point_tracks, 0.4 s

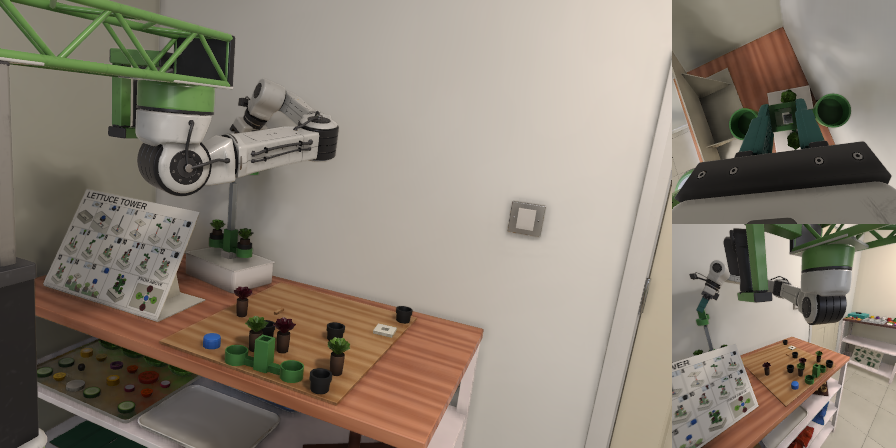R -311 -219 1618, -52 68 51, 62 -11 77, 31. Base. Camera 570, 10 -97 -21
0: (251.5, 122.0, 1.556)
1: (227.9, 152.3, 1.598)
2: (240.7, 152.2, 1.638)
base: (0.000, 0.000, 0.000)

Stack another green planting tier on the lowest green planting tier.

0: (251.3, 126.3, 1.558)
1: (228.1, 156.4, 1.601)
2: (240.2, 156.2, 1.639)
